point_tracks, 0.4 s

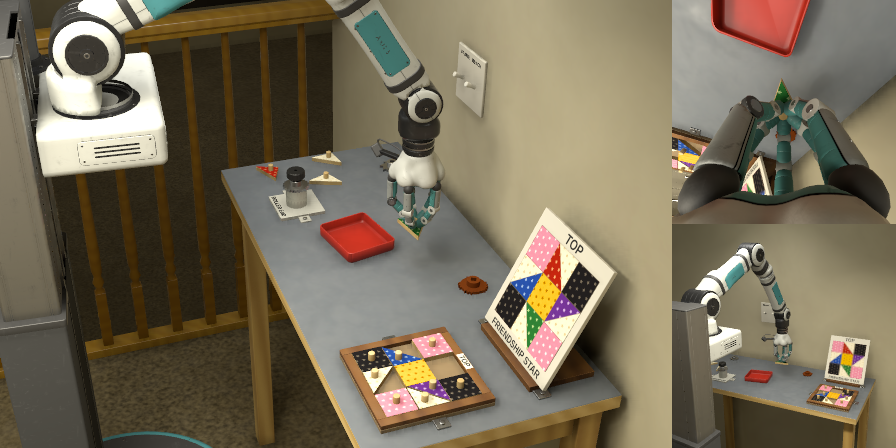R 154 -11 1839, 1 85 53, 100 5 -9, 6, tips 0 -12 146, 10 -3 146, 6 8 146, -7 9 147, -11 -4 147. Base. Camera 1060, 0 -85 -53
0: (416.5, 163.0, 1.776)
1: (407.3, 217.0, 1.840)
2: (420.8, 217.6, 1.838)
3: (0.000, -0.012, 0.146)
4: (0.010, -0.003, 0.146)
5: (0.006, 0.008, 0.146)
6: (-0.007, 0.009, 0.147)
7: (-0.011, -0.004, 0.147)
base: (0.000, 0.000, 0.000)

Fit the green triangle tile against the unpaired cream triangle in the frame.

0: (417.4, 196.4, 1.669)
1: (409.7, 251.9, 1.735)
2: (419.9, 254.4, 1.728)
3: (0.000, -0.001, 0.140)
4: (-0.006, 0.001, 0.136)
5: (-0.003, -0.003, 0.137)
6: (0.003, -0.005, 0.137)
7: (0.004, 0.002, 0.137)
